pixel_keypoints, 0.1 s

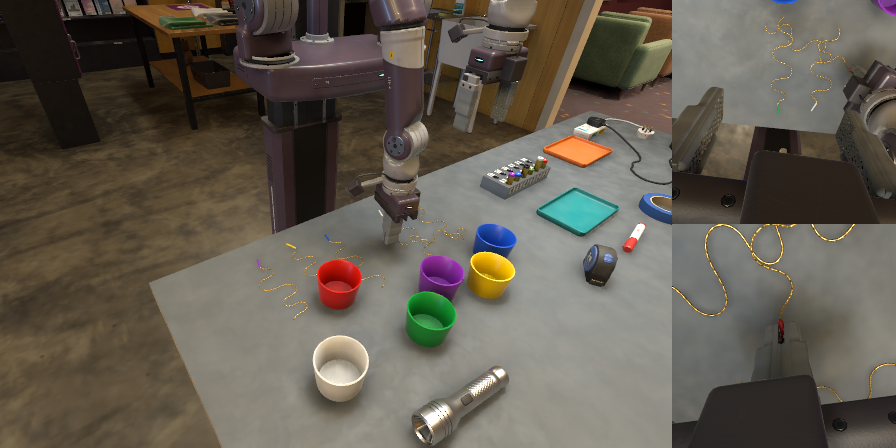R 118 27 799, -4 80 60, 37 57 -74, 3. L 273 -199 694, -4 79 61, -84 30 -44, 94. Camera 524, 4 -80 -60

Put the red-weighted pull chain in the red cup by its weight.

R561423470551492476558503469 L662238500622349500662333500
